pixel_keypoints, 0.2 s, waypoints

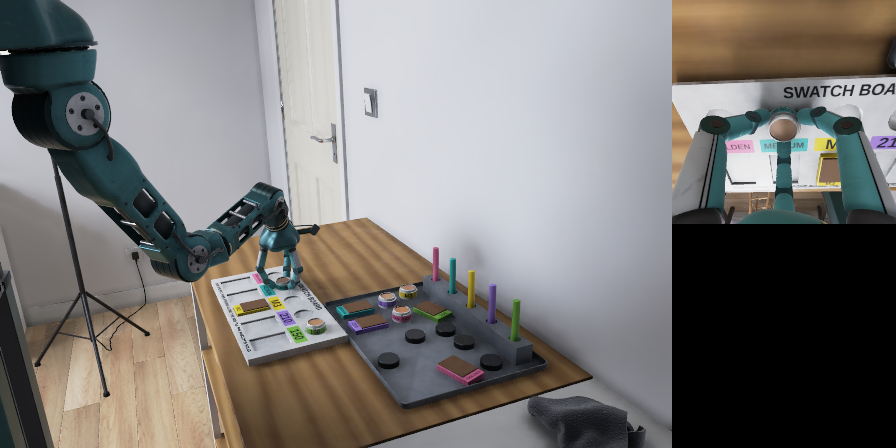R -130 141 1415, 5 95 32, -19 33 -93, 37, tips 0 -27 152, 23 13 152, -23 13 152. Base. Camera 618, -6 -94 -32

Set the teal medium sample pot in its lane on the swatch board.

R443516500451576503444592498t500499500i501500500m499500500 B500500500
